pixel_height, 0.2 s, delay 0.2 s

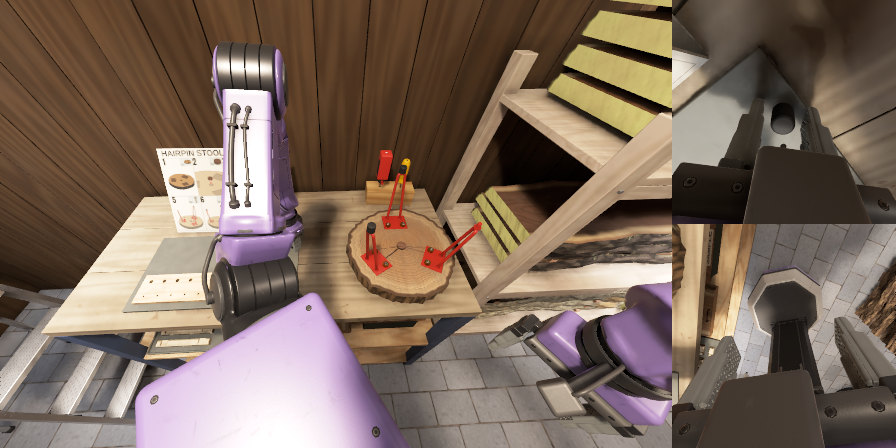R 283 387 47, 0 100 0, 53 0 -85, 94. L -152 638 465, 0 100 0, 72 0 -69, 38. Base. Head 58 49. Camera 665, 0 75 66, 100 0 0

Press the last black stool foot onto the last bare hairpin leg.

L292242026500500500462
